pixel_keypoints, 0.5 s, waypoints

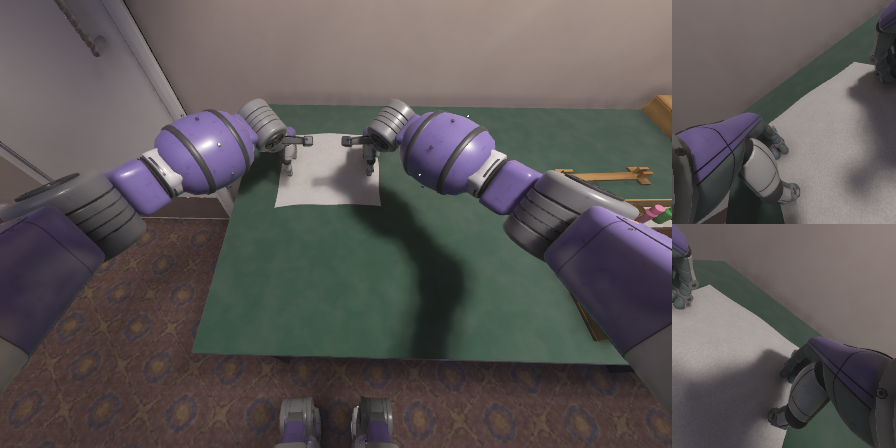R 86 -164 691, 0 52 85, 0 -85 52, 47, tips 15 15 124, 21 77 125, 4 77 125, -13 77 122. L -121 -163 690, 0 53 85, 0 85 -53, 46, tips 15 -16 124, 21 -77 125, 4 -77 125, -13 -78 122. Base. Head 0 58. Camera 1294, 0 -53 -85

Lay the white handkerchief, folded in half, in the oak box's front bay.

R537351502532418510530399494t500505500i500496500m500496500r500494500 L447351503453419507455398498t500494500i500505500m500505500r500507500 B500500500
